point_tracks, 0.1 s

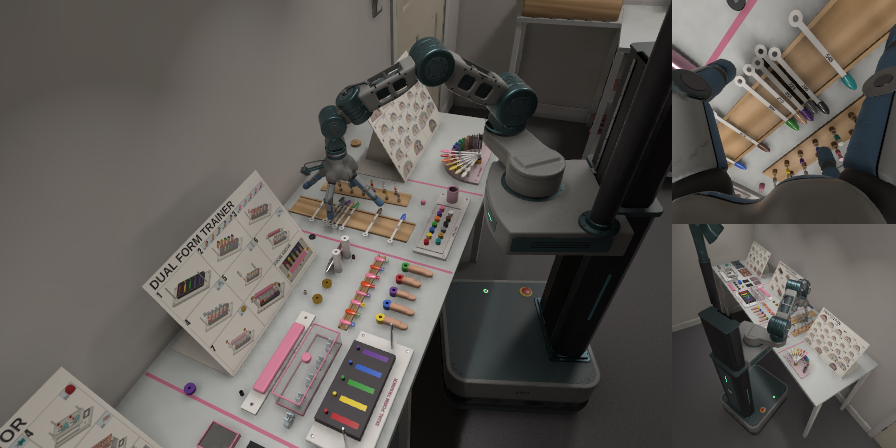R 19 -79 1365, 11 72 68, 44 -65 62, 141, tips 0 -80 157, 124 0 138, 0 80 158, -124 0 138. Base. Camera 1721, -10 -73 -68
0: (337.1, 164.8, 1.284)
1: (329.5, 213.7, 1.316)
2: (352.3, 181.3, 1.415)
3: (0.000, -0.080, 0.157)
4: (0.124, 0.000, 0.138)
5: (0.000, 0.080, 0.158)
6: (-0.124, 0.000, 0.138)
base: (0.000, 0.000, 0.000)

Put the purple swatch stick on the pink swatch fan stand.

0: (334.4, 171.0, 1.300)
1: (325.7, 218.9, 1.333)
2: (350.5, 187.2, 1.431)
